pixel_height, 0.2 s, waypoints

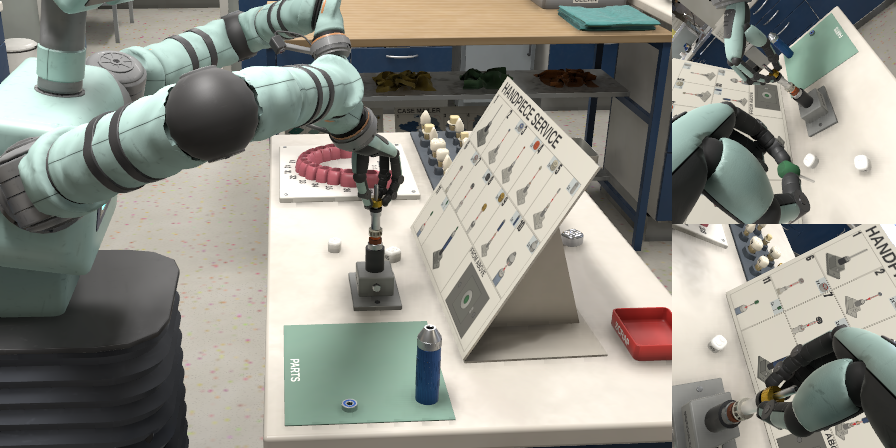R 55 494 1204, 0 100 -1, 76 1 64, 11, tips 14 28 104, 20 51 105, 5 52 105. L 1 457 1412, 0 100 0, -40 0 92, 3, tips 14 -27 90, 16 -48 92, 5 -38 54. Base. Camera 642, 0 40 91, 100 0 0

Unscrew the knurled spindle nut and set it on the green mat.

R375199148501494500489t499503499i500498500m500499500 L337128185500500500497t500497499i500504498m500500500 B500500500
